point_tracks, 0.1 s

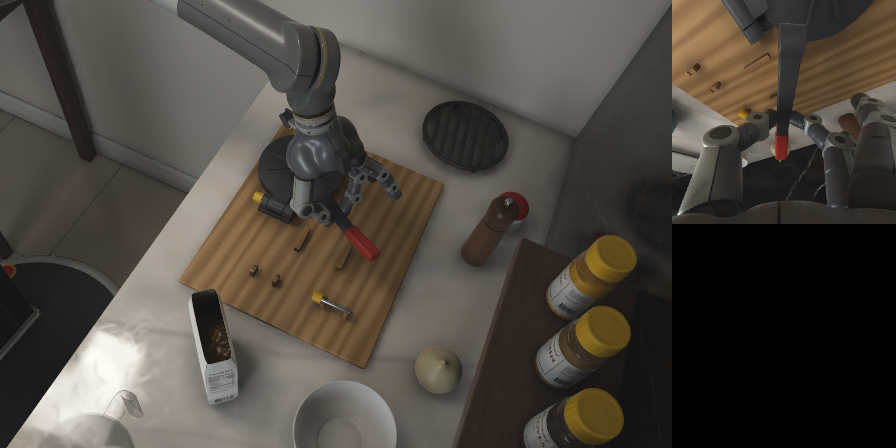R 1 -24 1008, 16 69 71, 82 -50 30, 11, tips 0 -19 175, 30 95 176, 0 15 178, -30 95 176. Camera 962, 12 -52 -85
0: (322.6, 151.4, 0.923)
1: (327.6, 212.9, 1.003)
2: (343.2, 203.5, 1.013)
3: (0.000, -0.019, 0.175)
4: (0.030, 0.095, 0.176)
5: (0.000, 0.015, 0.178)
6: (-0.030, 0.095, 0.176)

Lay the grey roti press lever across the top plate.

0: (321.3, 136.5, 0.932)
1: (326.0, 198.5, 1.012)
2: (336.9, 193.9, 1.017)
3: (0.000, 0.005, 0.163)
5: (0.000, -0.022, 0.156)
